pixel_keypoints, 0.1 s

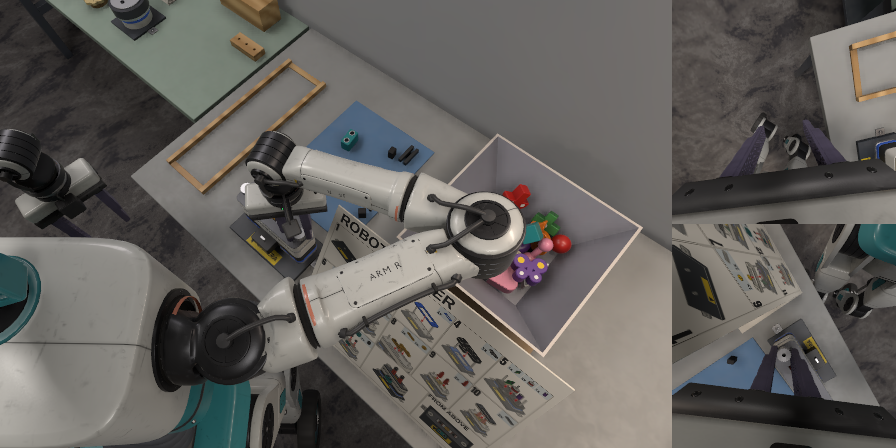R -72 17 857, 7 42 90, -99 12 2, 25. L -468 6 896, 7 42 90, 76 -61 23, 70. Base. Camera 900, -7 -42 -90

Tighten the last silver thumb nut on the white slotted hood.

R452469500477514496447509504 L235461500 B500500500
